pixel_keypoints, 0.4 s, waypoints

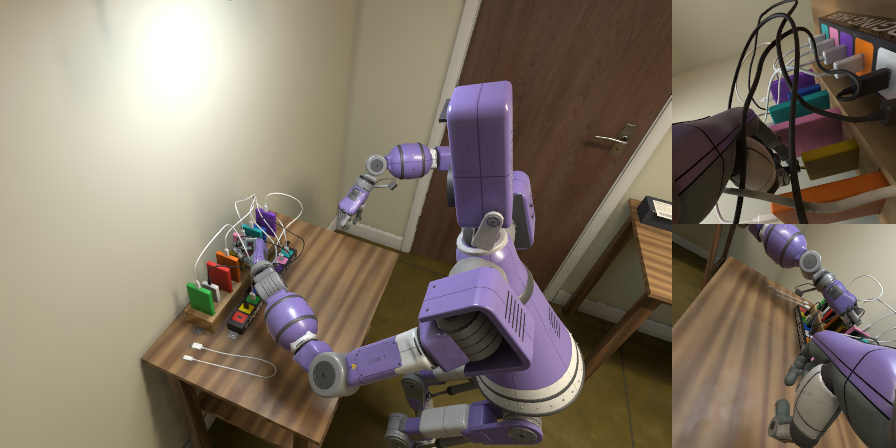R 48 9 1397, -11 76 64, -67 42 -61, 10, tips 17 29 106, 18 64 107, 6 44 74, -10 40 66. L -296 77 1244, -89 -14 44, -39 72 -57, 0, tips 10 -44 122, 27 -57 127, 5 -56 127, -11 -44 56. Base. Camera 1049, 8 -74 -66

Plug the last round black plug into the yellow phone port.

R518460500516500500510505500t500500500i499500500m500500500r500500499 L431552505397547505400539505t511464477i491525488m499523486r500500500 B500500500
